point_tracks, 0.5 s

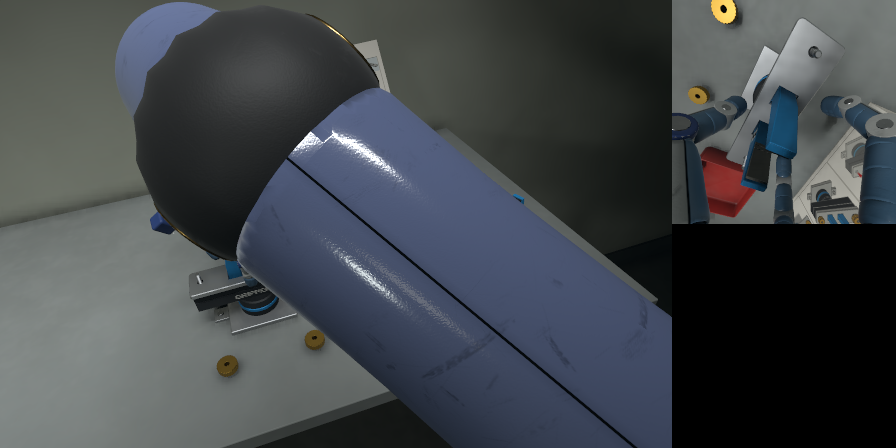R -130 44 598, 8 78 62, -29 -58 76, 80, tips 0 -48 146, 41 24 146, -42 24 147. Camera 492, -8 -78 -62
0: (224.6, 183.9, 0.523)
1: (249.7, 276.5, 0.560)
2: (240.9, 232.7, 0.636)
3: (0.000, -0.048, 0.146)
4: (0.041, 0.024, 0.146)
5: (-0.042, 0.024, 0.147)

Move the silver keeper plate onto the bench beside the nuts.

0: (228.5, 194.2, 0.534)
1: (251.8, 279.2, 0.579)
2: (244.7, 244.7, 0.638)
3: (0.000, -0.036, 0.145)
4: (0.028, 0.016, 0.144)
5: (-0.026, 0.015, 0.145)
